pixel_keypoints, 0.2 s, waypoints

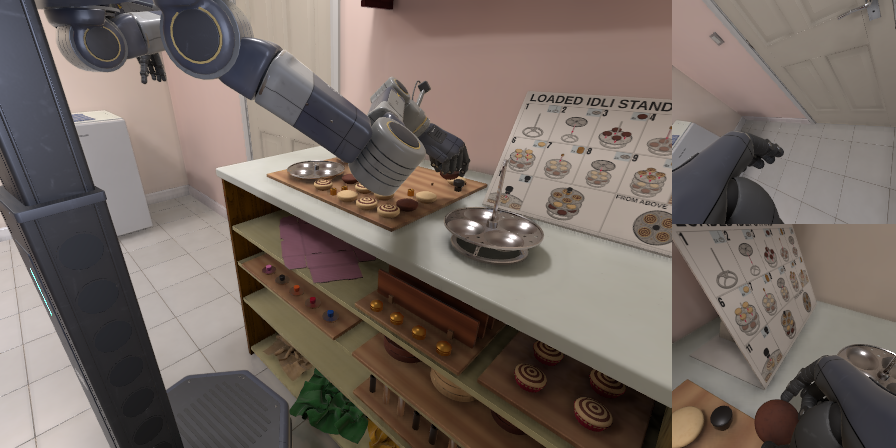R 283 -134 861, 32 61 72, 77 27 -58, 29, tips 15 16 124, 15 76 126, 7 44 67, -10 41 60, -21 40 54. L -578 -460 1098, 1 90 44, -1 44 -90, 96, tips 15 12 123, 21 -106 124, 4 -106 125, -13 -107 122, -28 -104 102. Base. Camera 1230, -1 -90 -44

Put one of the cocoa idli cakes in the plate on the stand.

R610357437610416437623422443t500507499i501493499m500501499r500501499l500500500 L309218500 B500500500
